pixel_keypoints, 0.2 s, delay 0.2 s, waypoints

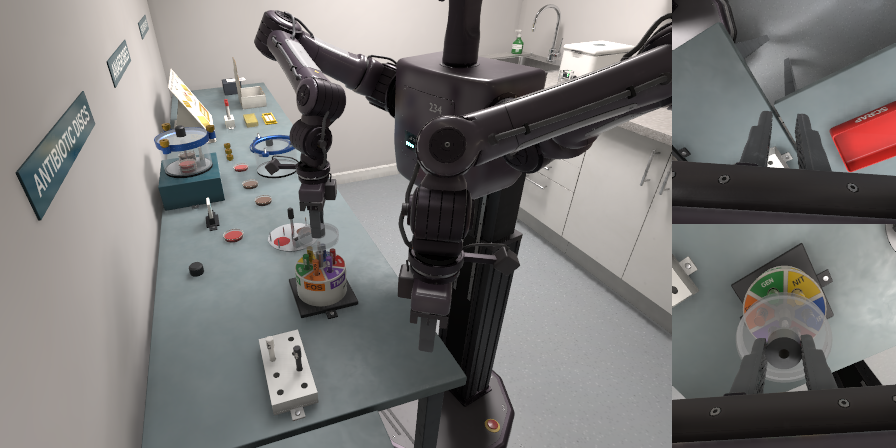R -41 8 946, 4 85 53, 11 -53 84, 30. L 134 163 624, 4 85 52, -26 52 -82, 21. Base. Camera 695, -4 -85 -53

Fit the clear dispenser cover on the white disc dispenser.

R477439509480514522481507495 L596567501588680500591649500 B500500500
